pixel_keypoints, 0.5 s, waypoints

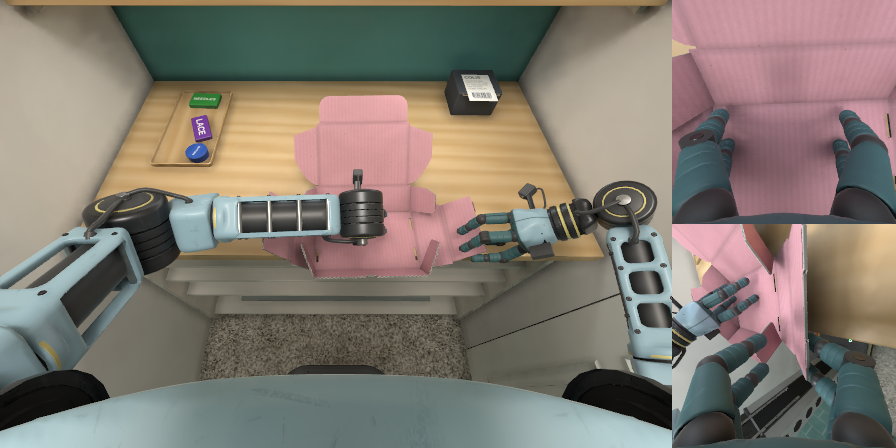R 264 39 571, -73 28 62, 67 43 60, 36, tips 19 -25 131, 19 27 131, -19 27 131, -19 -25 131. L 41 -5 655, 1 4 100, 100 2 -1, 112, tips 19 66 131, 19 -65 131, -19 -66 131, -19 66 131. Base. Head 0 60. Camera 586, 0 -51 -86

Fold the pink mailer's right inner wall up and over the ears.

R670443449595474455607489453t500500500i500499500m500497499r500500500 L520493513546498510488496510t500500501i500499500m500516505r500492502 B500500500
